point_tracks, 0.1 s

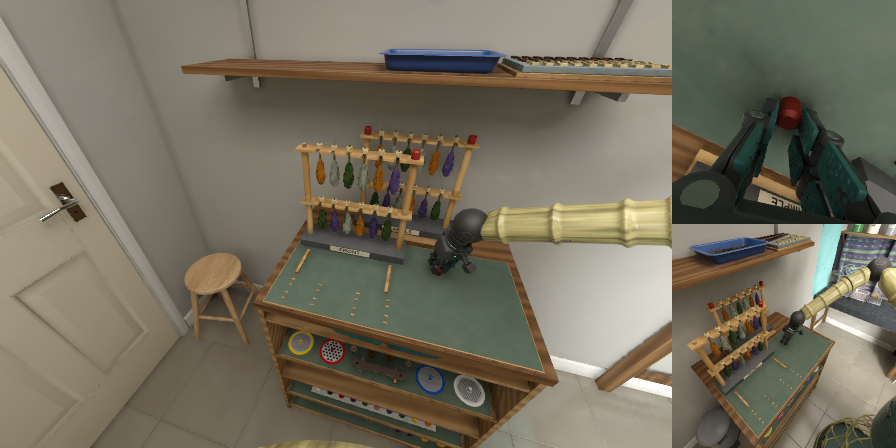R 332 131 841, -2 55 84, -100 4 -5, 22. Camera 648, 0 -80 -60
0: (452.4, 245.8, 0.741)
1: (443.9, 263.1, 0.842)
2: (431.2, 263.8, 0.840)

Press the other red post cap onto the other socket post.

0: (453.3, 244.7, 0.736)
1: (442.9, 262.3, 0.837)
2: (433.7, 262.7, 0.836)
